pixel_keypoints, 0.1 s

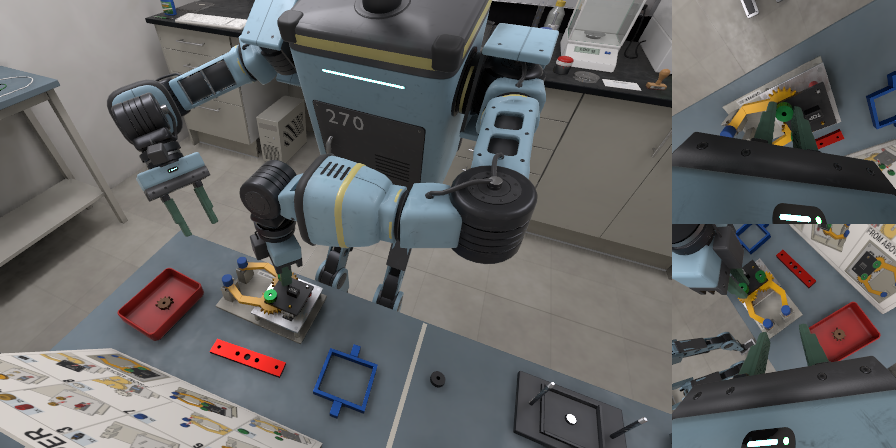R -258 -1 660, 40 89 22, -75 45 -48, 42. L -102 97 679, -1 72 70, 44 63 -64, 22. Base. Camera 618, 1 -72 -70

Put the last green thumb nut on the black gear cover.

R332410500 L441509502447579512448567493 B500500500
